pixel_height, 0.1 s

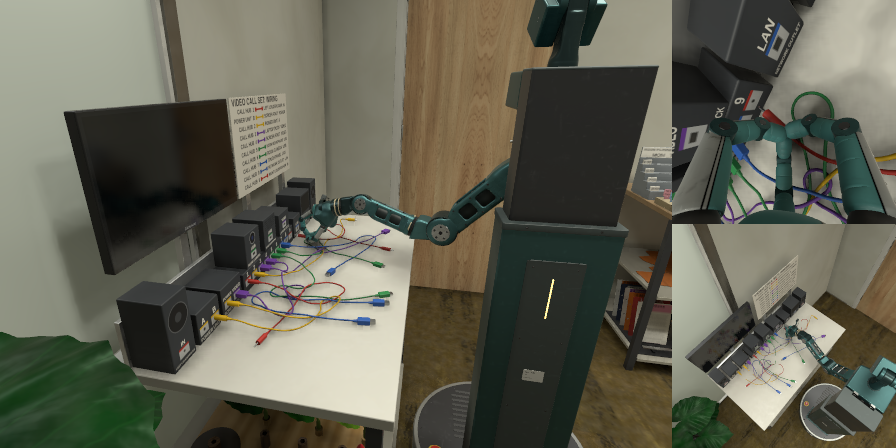R -110 505 1227, -60 78 18, 75 63 -22, 0, tips 0 -6 134, 9 5 138, -8 5 138. Base. Camera 535, 0 35 94, 100 1 0

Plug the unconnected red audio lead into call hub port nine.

R305236030500500500499t500509493i483490484m519489483 B500500500
